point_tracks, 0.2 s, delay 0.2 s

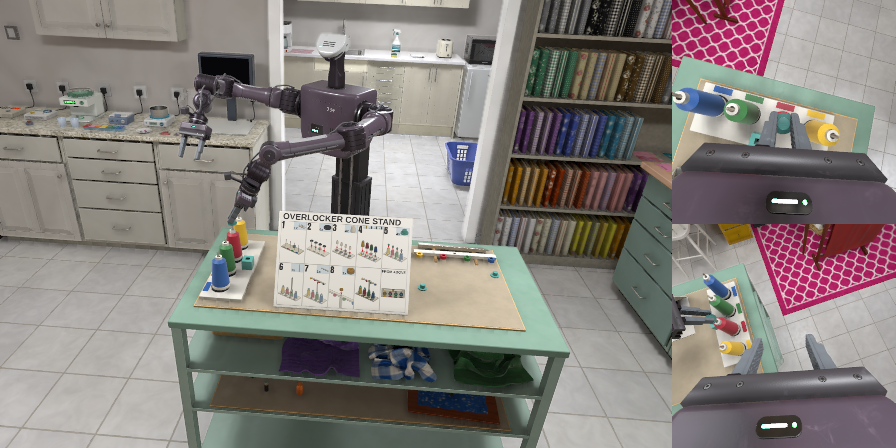R -552 -258 1853, -21 97 -10, -95 -18 27, 61. L -374 -20 1764, -53 77 35, -10 -46 88, 17. Base. Camera 1808, 4 -89 -46
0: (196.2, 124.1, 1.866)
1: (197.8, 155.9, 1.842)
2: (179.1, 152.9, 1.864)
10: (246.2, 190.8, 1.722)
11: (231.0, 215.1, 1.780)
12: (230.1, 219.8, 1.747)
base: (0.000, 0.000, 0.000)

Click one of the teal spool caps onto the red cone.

0: (196.2, 124.1, 1.866)
1: (197.8, 155.9, 1.842)
2: (179.1, 152.8, 1.864)
10: (246.2, 193.4, 1.728)
11: (230.9, 218.1, 1.783)
12: (230.3, 221.9, 1.757)
